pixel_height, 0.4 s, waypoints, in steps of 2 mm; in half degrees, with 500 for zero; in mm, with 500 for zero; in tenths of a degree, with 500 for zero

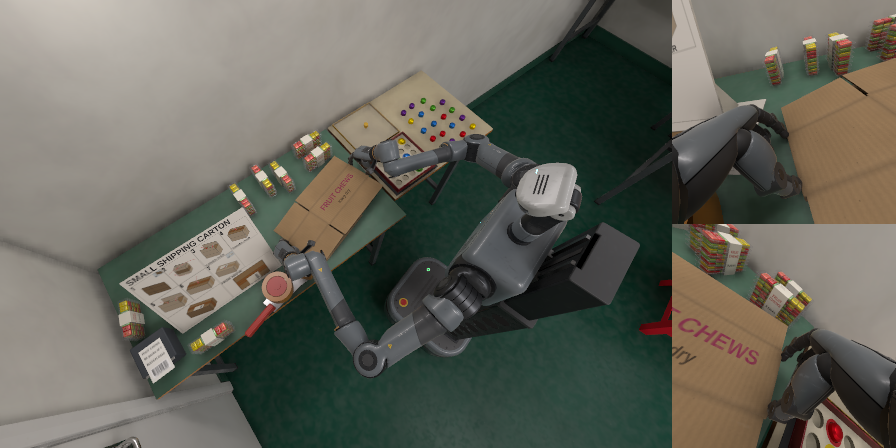R 74 1125 746, -3 100 -2, -71 0 70, 42, tips 15 6 123, 27 87 125, 6 44 75, -13 40 67. L -195 1152 392, 20 93 29, 86 -3 -50, 40, tips 15 -8 123, 27 -85 125, 6 -44 75, -13 -40 67. Base. Camera 1968, -2 92 40, 100 2 0

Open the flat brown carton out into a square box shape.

R358168421500499501501t507499500i500497500m500500500r500500499 L294247407501501498485t508497500i500502500m500500500r500500500 B500500500
